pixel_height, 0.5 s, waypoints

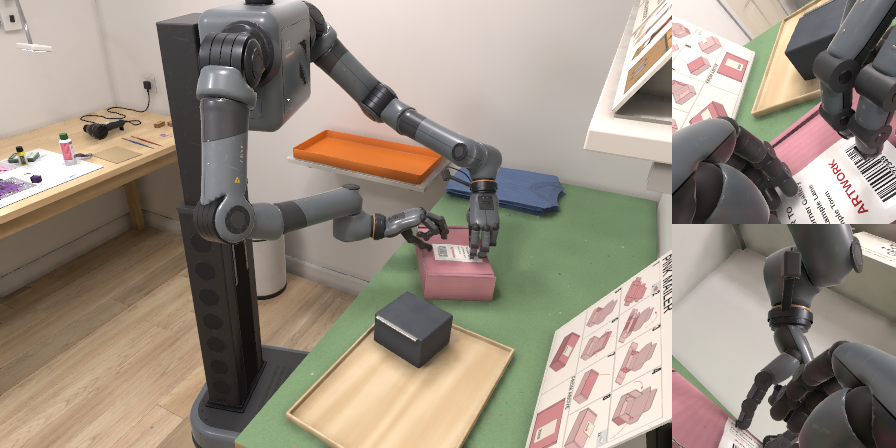R 248 632 1068, 77 64 -4, 64 -77 4, 31, tips 16 20 124, 25 68 124, 6 68 124, -13 40 67. L 346 652 1056, 1 100 1, 4 -1 100, 26, tips 17 -25 124, 25 -68 125, 6 -68 125, -13 -40 67. Base. Camera 741, 0 49 87, 100 -1 0

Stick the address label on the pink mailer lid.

R430234119500500500495t501505499i500500500m500500500r500500500 L473249081500500501503t499501500i500498500m500499501r500500500 B500500500
